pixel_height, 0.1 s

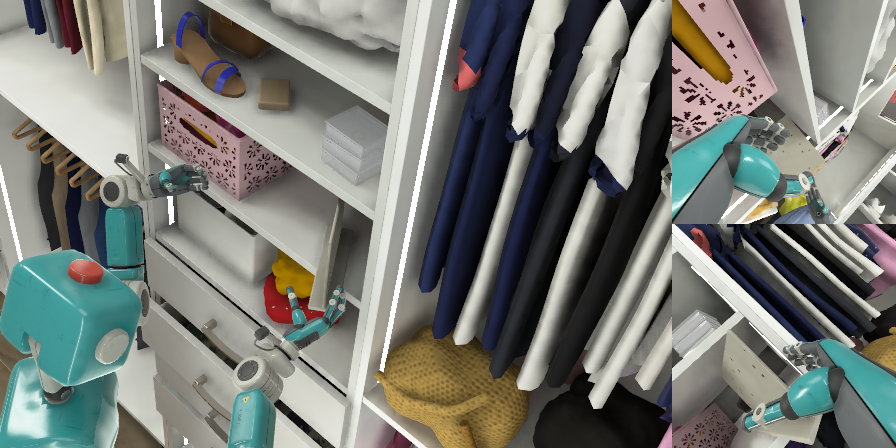R 49 982 901, 1 -35 94, 99 -14 -7, 63, tips 10 -8 81, 14 69 82, 2 70 83, -8 70 80, -18 68 68. L -173 961 1118, 49 -44 -76, -79 15 -59, 40, tips 10 -6 82, 14 -56 83, 3 -56 83, -9 -56 81, -18 -58 72. Camera 1057, 6 68 73, 100 -8 0

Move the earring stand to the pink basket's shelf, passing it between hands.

R310294070492493504500t500501500i500500500m500500500r500500500l500501500 L187180096500500500501t500501500i500500500m500500500r500500500l500500500
